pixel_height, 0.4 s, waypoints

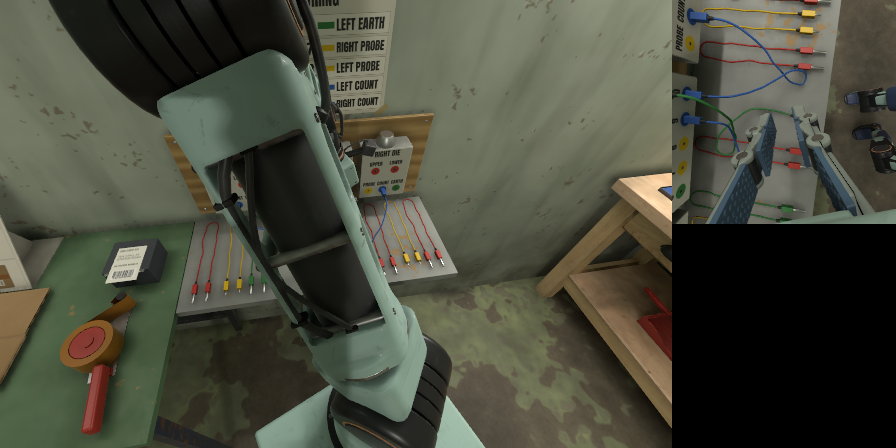R 29 511 509, 24 96 16, 50 2 -87, 23. Camera 749, 0 74 67, 100 0 0

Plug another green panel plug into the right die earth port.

R345226205498581500500
